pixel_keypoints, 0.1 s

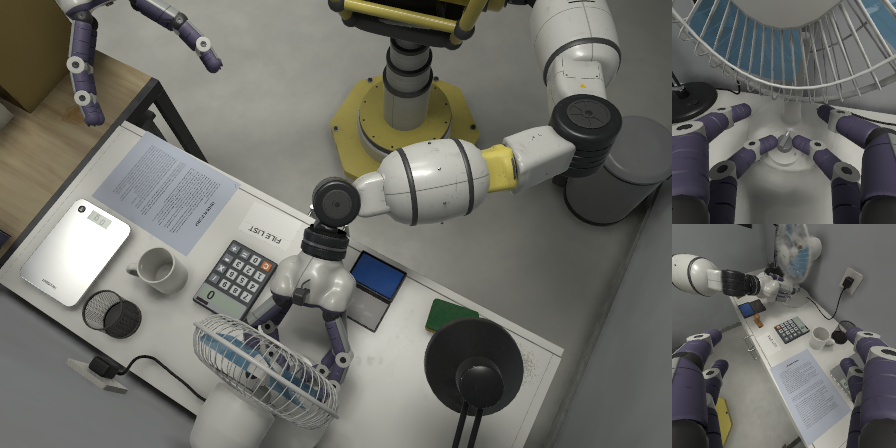R -333 -250 976, 41 87 27, -87 46 -16, 202, tips 29 -117 235, 29 116 235, -29 116 235, -29 -116 235. L -82 282 1013, -24 96 15, -94 -27 20, 109, tips 29 68 234, 29 -67 235, -29 -23 232, -29 27 233. Camera 1116, -7 -38 -92

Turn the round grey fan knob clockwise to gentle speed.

R283198500373257500260333500 L478640493425697504486748497t500500500i500500500m500507498r500493497
